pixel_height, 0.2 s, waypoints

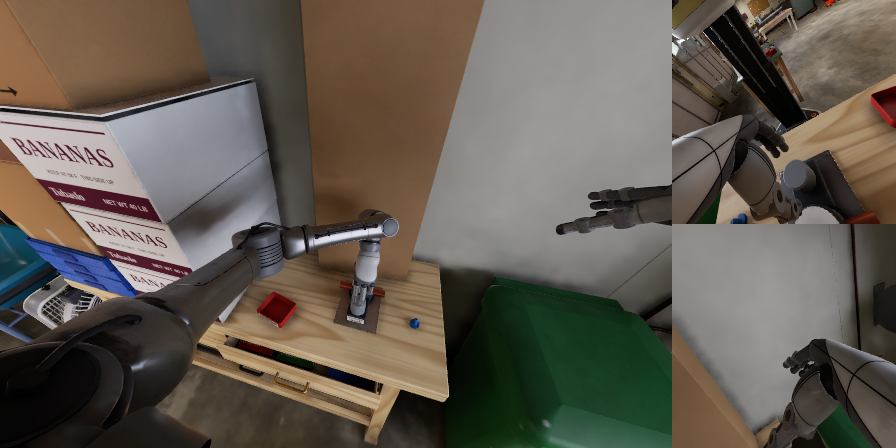R 408 226 316, -39 60 70, 86 -4 51, 104, tips 9 -10 133, 25 112 135, 7 113 135, -11 113 131. L 73 649 474, -3 100 9, 14 -9 99, 68, tips 12 -9 134, 26 -93 135, 6 -93 135, -11 -44 72. Camera 789, 0 62 78, 100 0 0

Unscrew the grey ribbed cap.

R583211563500500500500 L358291136490498497501t500499500i500500500r500500500
